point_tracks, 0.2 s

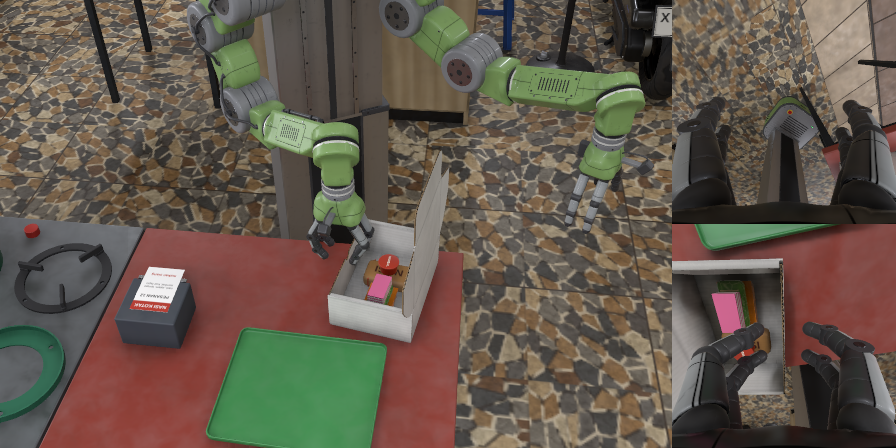R 11 50 1504, 4 74 68, -95 -18 26, 42, tips 19 -29 146, 18 29 146, -18 29 146, -18 -29 147. L 516 -43 1545, 4 74 67, -58 56 -58, 126, tips 18 74 147, 18 -74 147, -18 -74 147, -18 74 147. Base. Camera 1179, -4 -74 -68
0: (338.0, 202.5, 1.423)
1: (355.7, 251.7, 1.496)
2: (325.6, 245.7, 1.512)
3: (0.019, -0.029, 0.146)
4: (0.018, 0.029, 0.146)
5: (-0.018, 0.029, 0.146)
6: (-0.018, -0.029, 0.147)
10: (603.4, 153.9, 1.464)
11: (577.3, 222.2, 1.502)
12: (605.6, 182.4, 1.588)
13: (0.018, 0.074, 0.147)
14: (0.018, -0.074, 0.147)
15: (-0.018, -0.074, 0.147)
16: (-0.018, 0.074, 0.147)
base: (0.000, 0.000, 0.000)

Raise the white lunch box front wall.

0: (338.6, 203.7, 1.425)
1: (356.0, 253.0, 1.498)
2: (326.0, 246.9, 1.514)
3: (0.019, -0.028, 0.146)
4: (0.018, 0.028, 0.146)
6: (-0.018, -0.027, 0.147)
10: (603.2, 153.9, 1.464)
11: (577.2, 222.2, 1.502)
12: (605.6, 182.3, 1.588)
